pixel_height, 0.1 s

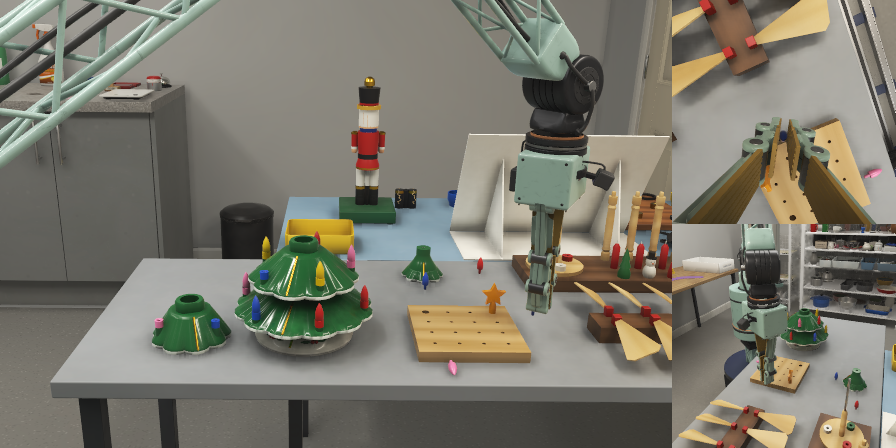R 333 438 1012, 1 100 0, -52 1 -86, 10. Base. Camera 513, 0 30 95, 100 -1 0

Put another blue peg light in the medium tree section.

R519271118500513501490 B500500500
